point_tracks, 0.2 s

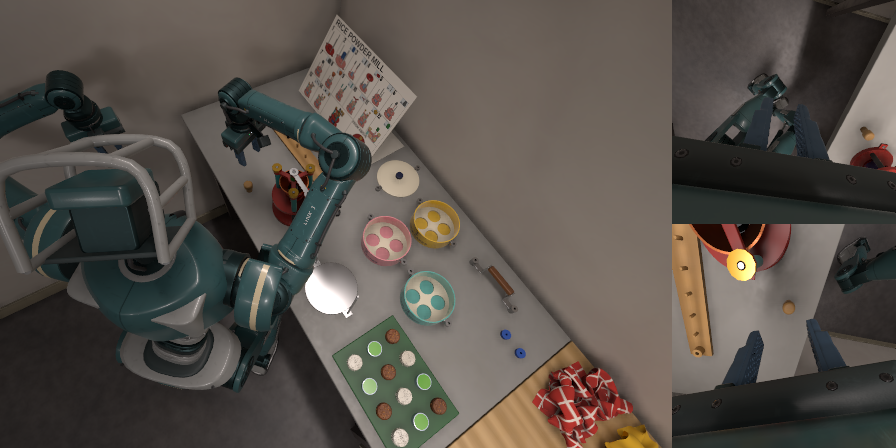R -237 -191 959, -9 43 90, -54 74 -41, 49. L -575 -185 907, -9 42 90, 84 -45 30, 25. Base. Camera 1020, 9 -43 -90
0: (241.6, 122.9, 0.852)
1: (256.3, 145.0, 0.973)
2: (240.1, 161.6, 0.945)
10: (87.3, 119.5, 0.799)
11: (121.5, 148.1, 0.914)
12: (103.6, 154.9, 0.900)
base: (0.000, 0.000, 0.000)

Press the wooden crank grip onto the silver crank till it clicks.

0: (235.6, 131.2, 0.892)
1: (249.7, 150.8, 1.015)
2: (235.3, 167.7, 0.986)
10: (87.3, 119.6, 0.799)
11: (121.6, 148.1, 0.914)
12: (103.7, 155.0, 0.900)
